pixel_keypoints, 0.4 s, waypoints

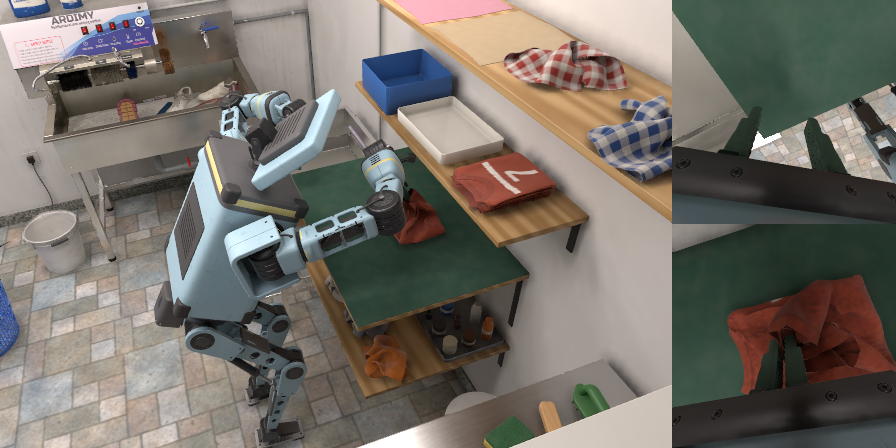R 237 -96 1855, 51 60 61, 26 57 -78, 5. L -126 -228 2033, 6 77 64, -36 61 -70, 50. Base. Camera 2092, -5 -77 -64

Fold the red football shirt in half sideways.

R555418518565453519568461515 L462364500 B500500500
